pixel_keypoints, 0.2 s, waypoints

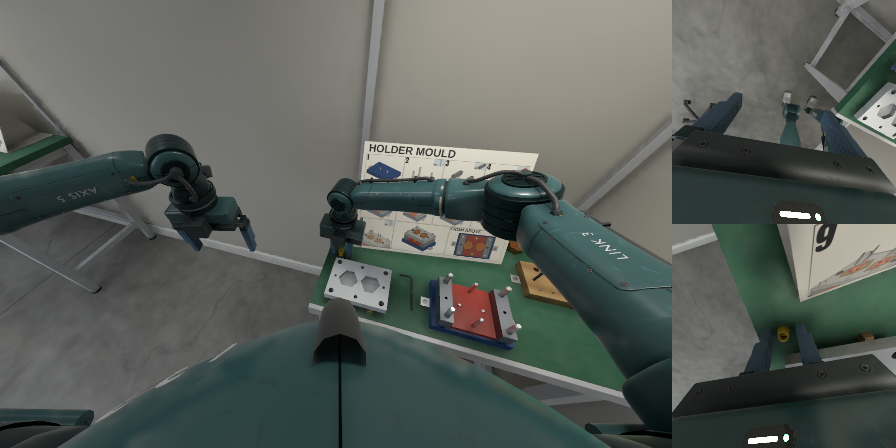R 16 78 649, -1 67 74, 96 21 -18, 33. L -243 45 489, 0 67 74, 100 1 -1, 110. Base. Camera 553, 0 -67 -74

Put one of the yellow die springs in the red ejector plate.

R506497501501537497507540506 L364469499 B500500500
